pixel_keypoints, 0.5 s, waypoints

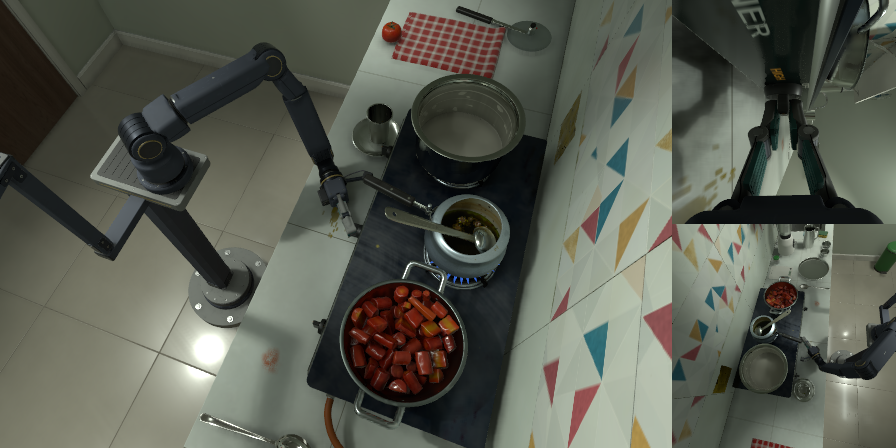R 37 13 1153, 33 87 -36, -10 -35 -93, 9. Camera 1093, -6 -45 -89

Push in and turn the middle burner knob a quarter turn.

R500450503516509493516504501
